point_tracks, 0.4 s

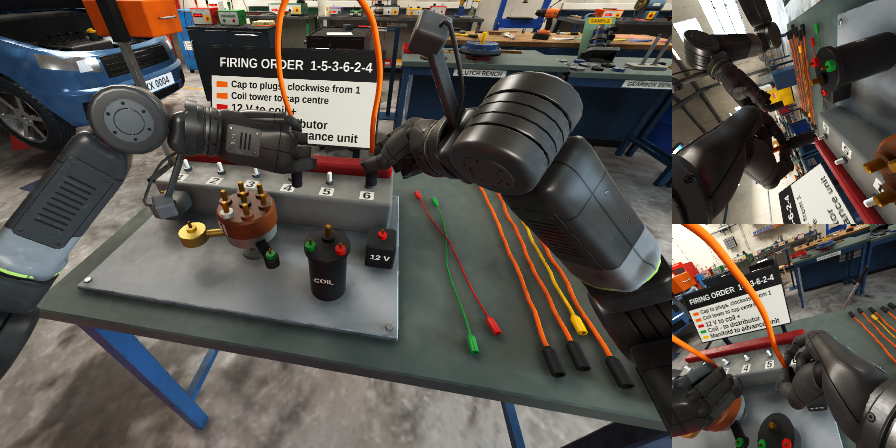R 44 -93 422, -70 24 68, 47 -56 68, 0, tips 18 41 106, 20 59 106, 7 45 63, -10 43 56, -22 42 51. L -57 -109 456, 41 -18 90, -89 -29 35, 0, tips 18 -37 106, 19 -53 108, 7 -45 62, -10 -43 56, -22 -42 51. Base. Head 0 30. Camera 444, 0 -76 -65
0: (440.4, 122.6, 0.341)
1: (361.8, 163.6, 0.415)
2: (367.2, 158.2, 0.429)
3: (0.018, 0.041, 0.106)
4: (0.020, 0.059, 0.106)
5: (0.007, 0.045, 0.063)
6: (-0.010, 0.043, 0.056)
7: (-0.022, 0.042, 0.051)
10: (250.0, 152.8, 0.349)
11: (295.0, 154.8, 0.459)
12: (305.4, 157.3, 0.453)
13: (0.018, -0.037, 0.106)
14: (0.019, -0.053, 0.108)
15: (0.007, -0.045, 0.062)
16: (-0.010, -0.043, 0.056)
17: (-0.022, -0.042, 0.051)
base: (0.000, 0.000, 0.000)
head: (-0.002, 0.523)

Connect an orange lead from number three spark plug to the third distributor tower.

0: (441.0, 122.3, 0.339)
1: (362.1, 163.6, 0.414)
2: (367.4, 158.1, 0.428)
3: (0.020, 0.054, 0.098)
4: (0.021, 0.049, 0.102)
6: (-0.010, 0.044, 0.055)
7: (-0.021, 0.042, 0.051)
10: (250.0, 152.7, 0.347)
11: (295.1, 154.6, 0.458)
12: (305.6, 157.1, 0.451)
13: (0.019, -0.050, 0.099)
14: (0.021, -0.041, 0.101)
base: (0.000, 0.001, 0.000)
head: (-0.004, 0.525)
